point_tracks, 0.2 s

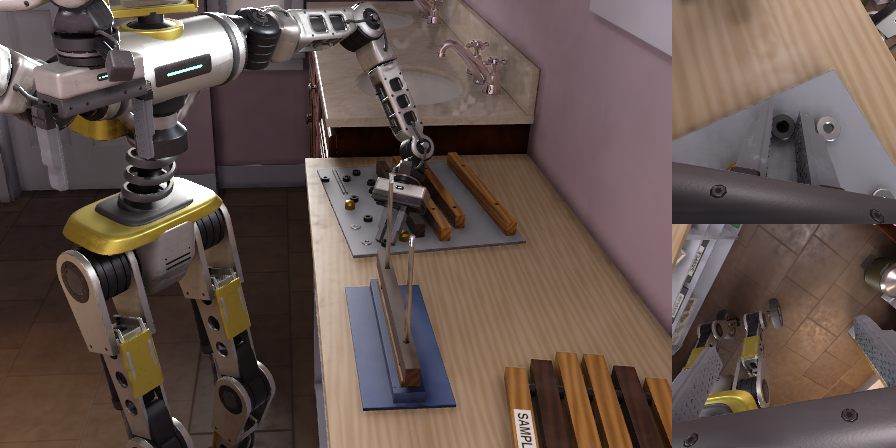R -270 -72 884, -1 89 46, -62 35 -70, 110. L 106 29 1598, -33 91 -24, -89 -22 41, 19. Base. Camera 778, 1 -89 -46
0: (88.3, 59.3, 0.830)
1: (147.3, 145.5, 0.930)
2: (53.8, 178.9, 0.839)
10: (403.4, 185.3, 1.626)
11: (377.2, 234.7, 1.606)
12: (394.2, 238.9, 1.590)
base: (0.000, 0.000, 0.000)

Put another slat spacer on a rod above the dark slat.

10: (403.7, 181.0, 1.622)
11: (378.6, 230.8, 1.600)
12: (393.1, 234.4, 1.586)
